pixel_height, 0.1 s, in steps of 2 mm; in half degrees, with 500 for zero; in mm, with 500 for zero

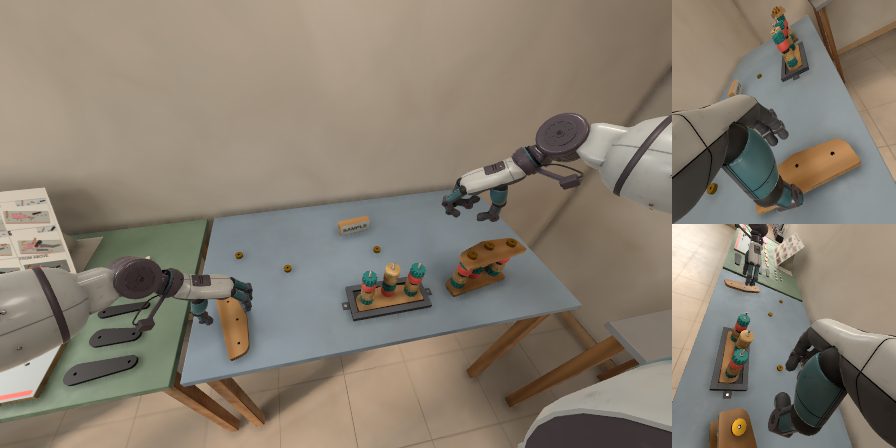R 339 469 506, 0 100 0, -97 0 25, 24, tips 24 27 133, 25 87 135, 9 55 93. L -296 673 352, 3 100 1, -88 3 -47, 79, tips 21 -8 154, 34 -108 155, 9 -108 155. Camera 1527, 0 70 72, 100 0 0

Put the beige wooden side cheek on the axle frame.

R465216529500500500498t500503500i501500500m500500500 L227310426t500500500i500500500m500500500
